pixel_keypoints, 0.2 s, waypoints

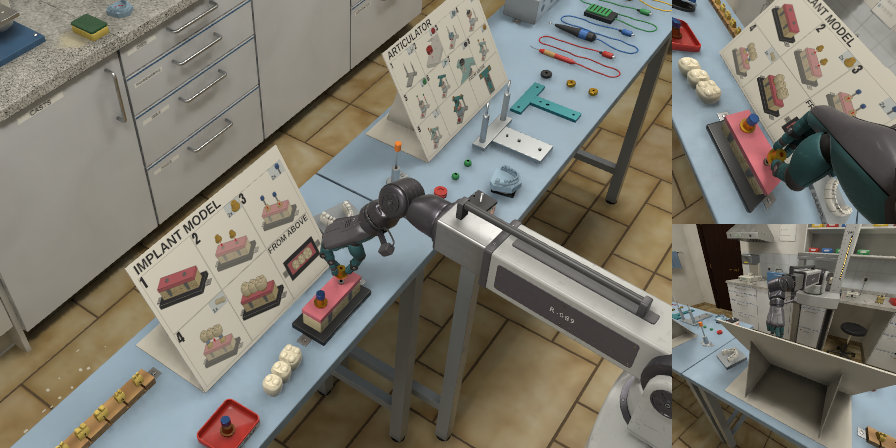R 10 89 1650, 0 70 72, -99 -12 12, 10, tips 15 33 121, 24 59 122, 6 58 122, -8 29 64, -17 31 56. Base. Camera 2227, -1 -70 -71

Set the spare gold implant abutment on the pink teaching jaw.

R504511507509572507500570506t502513495i498492498m500496498r500500499l500500501 B500500500
